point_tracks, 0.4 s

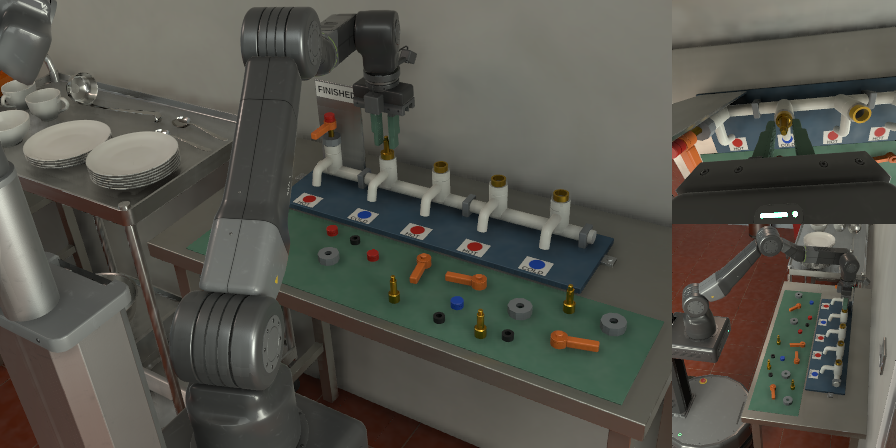R 99 -166 1628, 9 83 55, 82 25 -51, 24. Base. Camera 894, -9 -83 -55
0: (381.6, 83.1, 1.562)
1: (376.0, 137.1, 1.639)
2: (394.8, 141.3, 1.617)
base: (0.000, 0.000, 0.000)

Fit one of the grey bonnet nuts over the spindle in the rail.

0: (364.4, 63.0, 1.531)
1: (359.3, 119.2, 1.607)
2: (378.6, 123.0, 1.586)
